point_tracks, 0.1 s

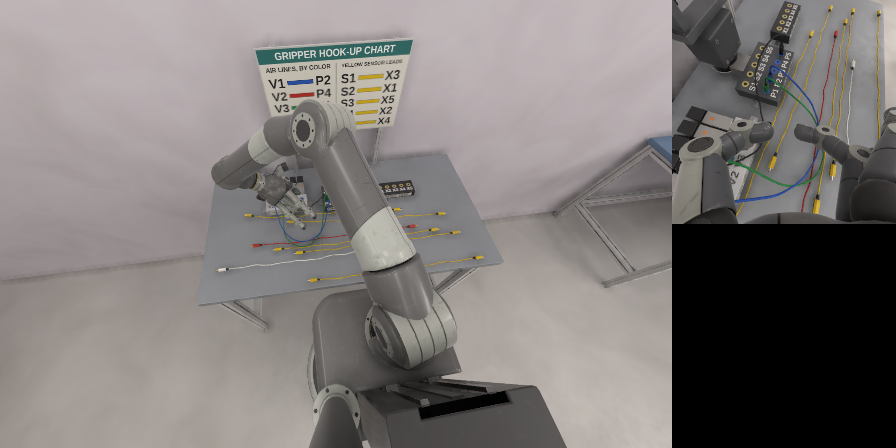R -137 -103 932, 65 19 74, 38 76 -53, 24, tips 0 -25 158, 30 125 156, 0 23 160, -30 125 157. Base. Camera 1763, 0 -52 -86
0: (273.2, 187.0, 0.843)
1: (297.6, 192.2, 0.943)
2: (301.1, 200.4, 0.920)
3: (0.000, -0.025, 0.158)
4: (0.030, 0.125, 0.156)
5: (0.000, 0.023, 0.160)
6: (-0.030, 0.125, 0.157)
base: (0.000, 0.000, 0.000)

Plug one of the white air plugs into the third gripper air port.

0: (287.2, 191.2, 0.837)
1: (310.8, 197.0, 0.936)
2: (314.2, 205.3, 0.912)
4: (0.030, 0.125, 0.157)
5: (0.000, 0.023, 0.161)
